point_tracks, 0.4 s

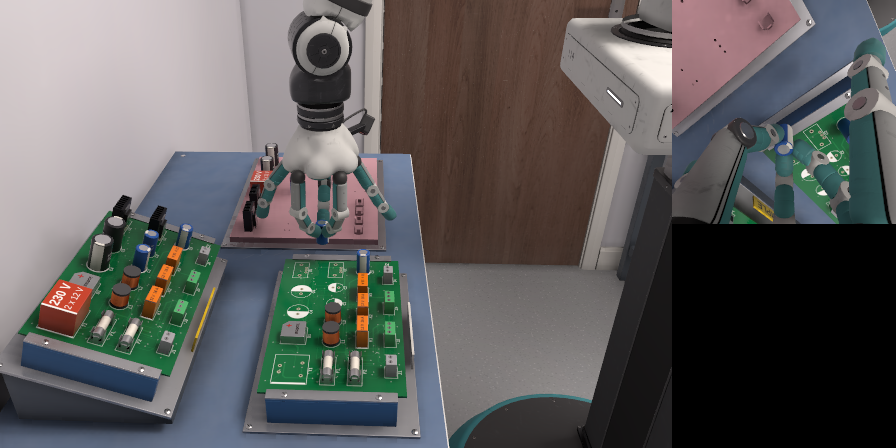R -19 -2 870, 0 86 51, -6 51 -86, 13, tips 0 -14 147, 95 -31 143, 8 12 146, -9 12 147, -89 -29 145. Base. Camera 516, -1 -86 -51
0: (320.0, 142.9, 0.809)
1: (322.3, 216.0, 0.884)
2: (320.3, 227.9, 0.856)
3: (0.000, -0.014, 0.147)
4: (0.095, -0.031, 0.143)
5: (0.008, 0.012, 0.146)
6: (-0.009, 0.012, 0.147)
7: (-0.089, -0.029, 0.145)
base: (0.000, 0.000, 0.000)

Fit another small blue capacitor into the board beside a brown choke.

0: (330.4, 176.1, 0.728)
1: (331.5, 256.6, 0.798)
2: (330.3, 265.3, 0.780)
3: (0.000, 0.000, 0.139)
4: (0.100, -0.033, 0.139)
5: (0.001, 0.002, 0.139)
6: (-0.002, 0.001, 0.140)
